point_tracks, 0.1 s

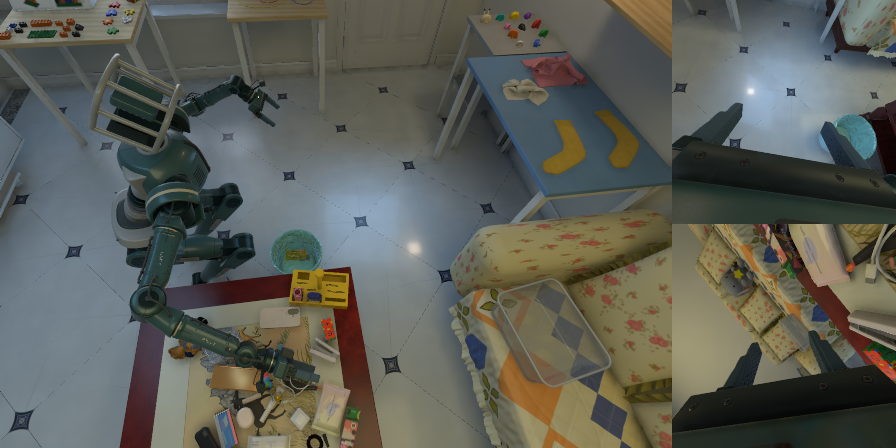R -69 448 974, 91 36 20, -24 9 97, 66. L -285 -505 1506, 69 42 60, -6 85 -52, 110. Base. Camera 1738, 3 -52 -85
0: (274.1, 361.3, 0.950)
1: (314.7, 377.7, 0.932)
2: (309.7, 367.4, 1.016)
10: (251.9, 97.3, 1.434)
11: (271.3, 123.8, 1.472)
12: (275.9, 104.8, 1.539)
base: (0.000, 0.000, 0.000)

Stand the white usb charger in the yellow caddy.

0: (271.3, 365.1, 0.944)
1: (307.5, 391.6, 0.924)
2: (306.8, 372.4, 1.009)
10: (251.9, 97.4, 1.435)
11: (271.3, 123.8, 1.472)
12: (275.9, 104.8, 1.540)
